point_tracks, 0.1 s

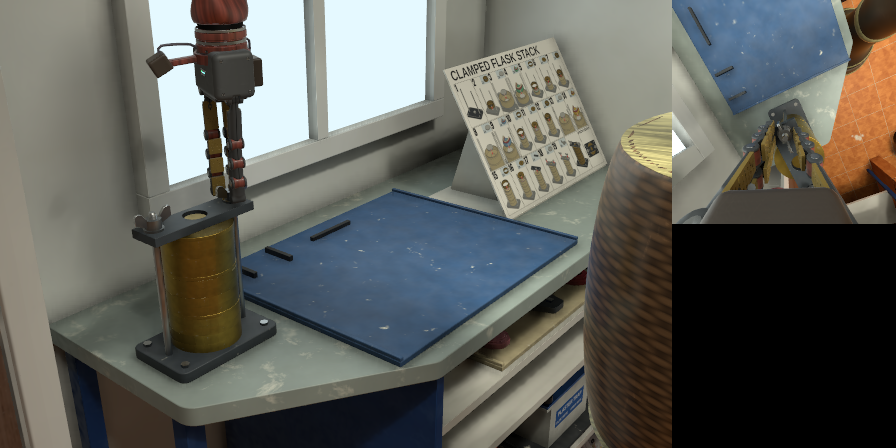R -138 -55 1056, 2 92 38, 44 34 -83, 29. Base. Camera 568, -3 -92 -38
0: (224.2, 92.7, 1.010)
1: (224.7, 176.5, 1.076)
2: (236.9, 187.4, 1.036)
base: (0.000, 0.000, 0.000)

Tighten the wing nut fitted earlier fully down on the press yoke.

0: (224.2, 92.8, 1.009)
1: (224.5, 176.3, 1.077)
2: (237.2, 187.9, 1.033)
